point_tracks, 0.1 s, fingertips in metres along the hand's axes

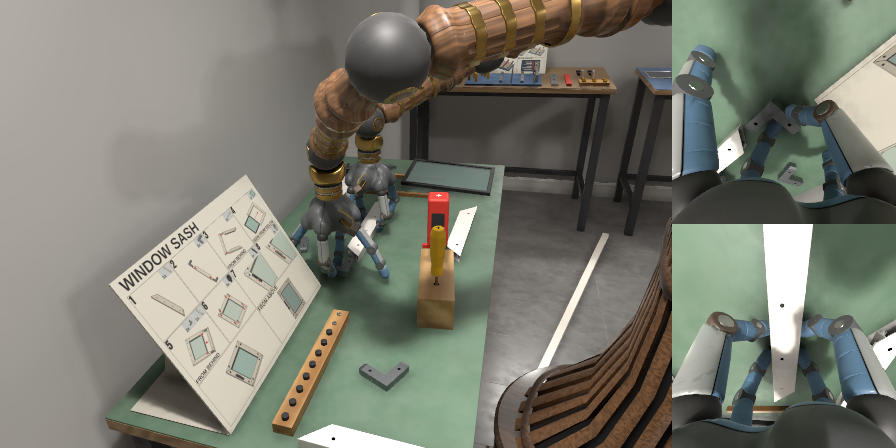R 98 -7 1381, 7 87 48, -44 -41 80, 51, tips 0 -35 177, 35 3 177, 3 35 178, -35 -2 177. L -4 98 1168, 6 89 46, -32 45 -83, 13, tips 0 16 178, 119 0 176, 0 -16 178, -116 0 177. Base. Camera 653, -6 -89 -46
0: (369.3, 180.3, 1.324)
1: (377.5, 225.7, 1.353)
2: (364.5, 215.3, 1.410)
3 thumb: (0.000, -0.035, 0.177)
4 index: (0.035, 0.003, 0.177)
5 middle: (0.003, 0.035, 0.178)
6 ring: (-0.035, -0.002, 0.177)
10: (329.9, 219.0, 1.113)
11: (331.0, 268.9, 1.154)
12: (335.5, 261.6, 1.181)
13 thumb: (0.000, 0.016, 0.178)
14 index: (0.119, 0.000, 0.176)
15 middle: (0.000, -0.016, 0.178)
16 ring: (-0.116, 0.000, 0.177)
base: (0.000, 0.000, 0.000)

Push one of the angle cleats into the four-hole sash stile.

0: (369.2, 180.8, 1.323)
1: (376.1, 224.9, 1.360)
2: (365.9, 216.6, 1.404)
3 thumb: (0.002, -0.024, 0.173)
4 index: (0.016, -0.011, 0.169)
5 middle: (-0.011, 0.015, 0.168)
6 ring: (-0.019, 0.011, 0.170)
10: (328.4, 220.0, 1.122)
11: (331.5, 268.0, 1.169)
12: (334.3, 263.5, 1.186)
13 thumb: (0.000, 0.003, 0.171)
15 middle: (0.000, 0.002, 0.167)
16 ring: (-0.115, 0.000, 0.177)
